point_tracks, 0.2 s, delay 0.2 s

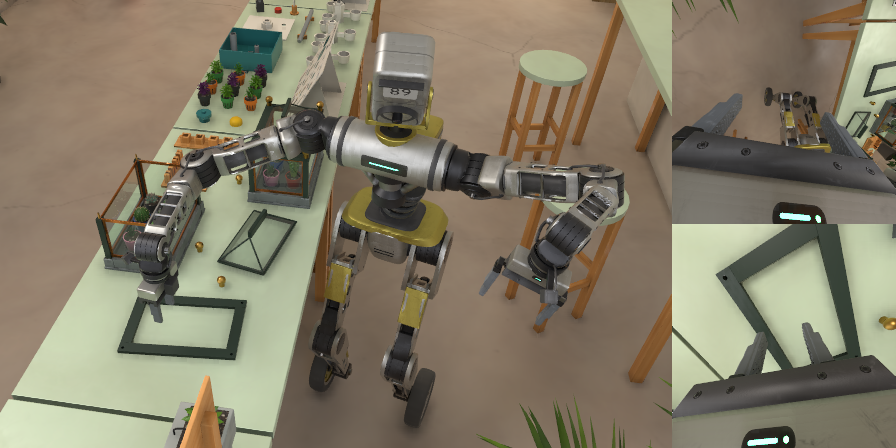R -422 208 1594, -4 75 66, 27 -63 73, 50. L 343 154 1262, -27 66 70, -88 -46 9, 110. Base. Camera 1315, 4 -75 -66
0: (155.8, 273.9, 1.514)
1: (156.2, 318.5, 1.568)
2: (169.4, 297.9, 1.619)
10: (542.2, 264.5, 1.177)
11: (481.3, 286.5, 1.268)
12: (542.0, 318.2, 1.256)
base: (0.000, 0.000, 0.000)

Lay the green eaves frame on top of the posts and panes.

0: (164.7, 300.9, 1.497)
1: (167.7, 345.7, 1.550)
2: (175.1, 323.1, 1.602)
10: (542.2, 264.6, 1.177)
11: (481.3, 286.5, 1.268)
12: (542.0, 318.3, 1.256)
